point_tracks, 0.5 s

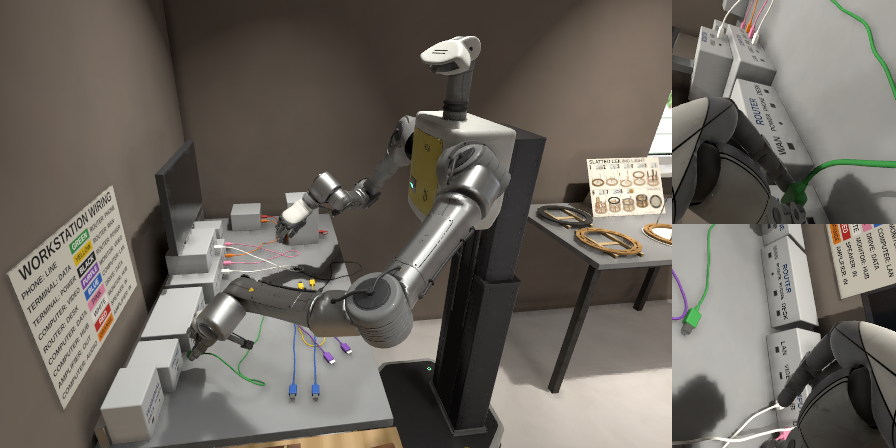R -174 48 1340, -38 64 66, -67 31 -68, 18, tips 15 26 134, 17 75 135, 7 47 80, -11 44 71. L -353 318 956, -55 79 29, 14 42 -90, 4, tips 16 -36 134, 17 -65 136, 7 -49 68, -11 -47 60. Base. Camera 776, 1 -91 -42
0: (296.2, 214.1, 1.260)
1: (289.6, 234.8, 1.353)
2: (281.3, 238.4, 1.327)
3: (0.015, 0.026, 0.134)
4: (0.017, 0.075, 0.135)
5: (0.007, 0.047, 0.080)
6: (-0.011, 0.044, 0.071)
10: (215.8, 315.6, 0.922)
11: (192.9, 353.6, 0.945)
12: (194.8, 346.6, 0.967)
13: (0.016, -0.036, 0.134)
14: (0.017, -0.065, 0.136)
15: (0.007, -0.049, 0.068)
16: (-0.011, -0.047, 0.060)
base: (0.000, 0.000, 0.000)

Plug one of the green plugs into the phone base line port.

6: (-0.011, 0.043, 0.070)
10: (214.6, 329.7, 0.939)
11: (192.4, 366.1, 0.964)
12: (193.9, 360.2, 0.982)
13: (0.022, -0.057, 0.126)
14: (0.021, -0.042, 0.126)
15: (0.007, -0.048, 0.068)
